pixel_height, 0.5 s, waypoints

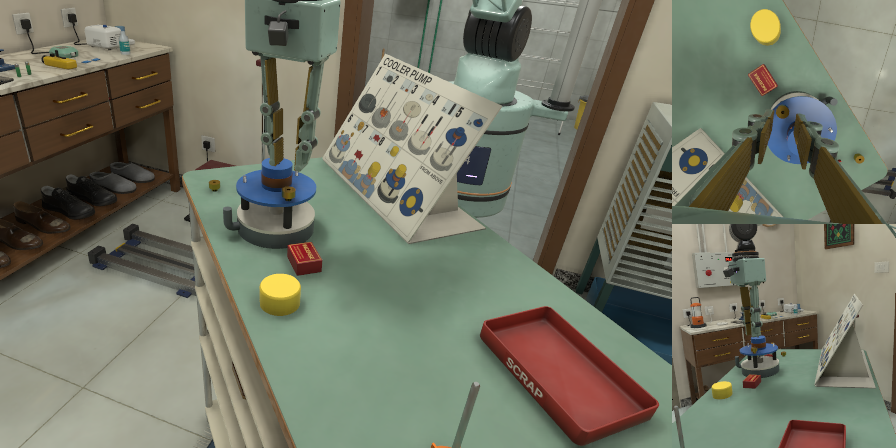R -54 316 769, 0 100 2, -94 0 33, 33. Camera 499, 4 50 86, 100 -8 0

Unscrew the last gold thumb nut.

R288179132498500500500
